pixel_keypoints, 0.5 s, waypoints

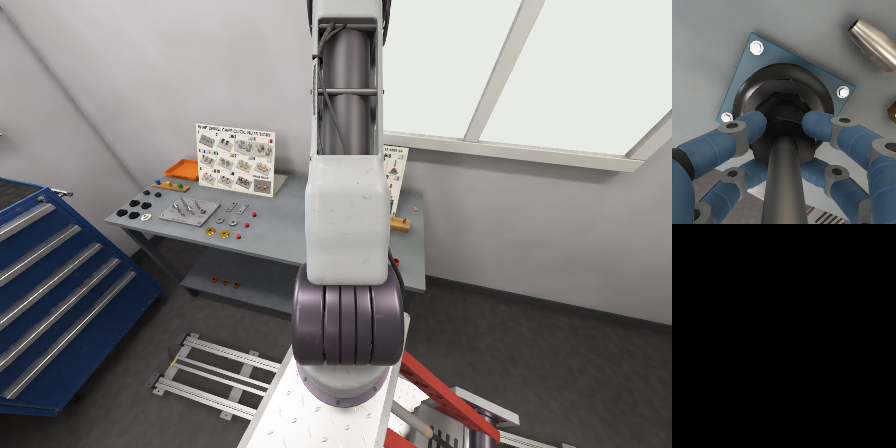R 15 -10 838, 0 69 73, 97 -17 16, 23, tips 19 -19 146, 18 20 146, -18 18 146, -18 -18 146. Base. Camera 1518, 0 -69 -72

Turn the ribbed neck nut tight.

R503457497499495500506493496t499526487i500461479m500463479r500537479 B500500500
